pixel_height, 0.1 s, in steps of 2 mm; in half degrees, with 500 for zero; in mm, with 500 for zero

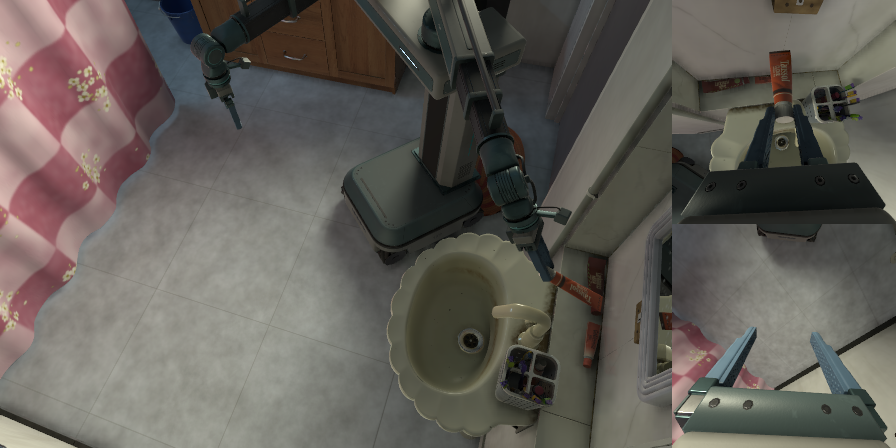R -394 1079 986, 0 100 0, 44 0 -90, 80. L 375 1029 439, 45 79 -43, -42 -24 -88, 26. Camera 2167, -7 87 49, 100 8 0

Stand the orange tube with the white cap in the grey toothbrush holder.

R232114544500500500500 L545287565487489525494
